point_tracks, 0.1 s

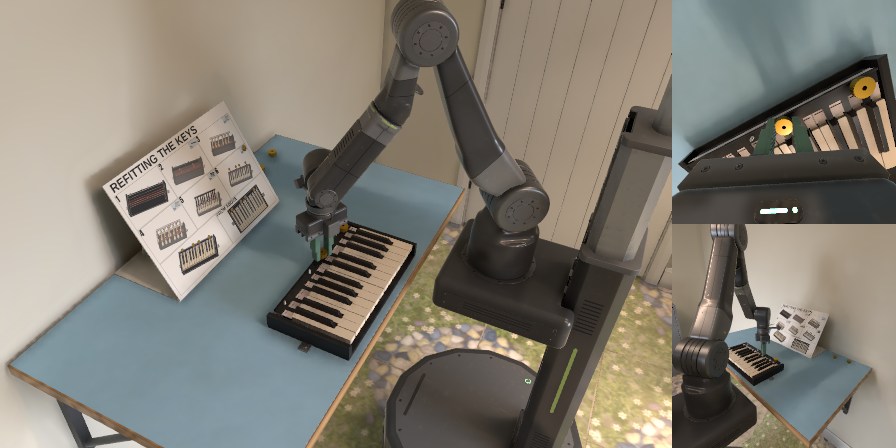R -32 64 1423, -1 78 63, 78 -38 49, 23. Base. Camera 1004, 1 -78 -63
0: (320.7, 209.7, 1.348)
1: (313.5, 254.8, 1.413)
2: (328.2, 247.3, 1.434)
base: (0.000, 0.000, 0.000)

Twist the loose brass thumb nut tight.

0: (320.9, 209.5, 1.349)
1: (317.5, 252.4, 1.420)
2: (324.9, 249.3, 1.429)
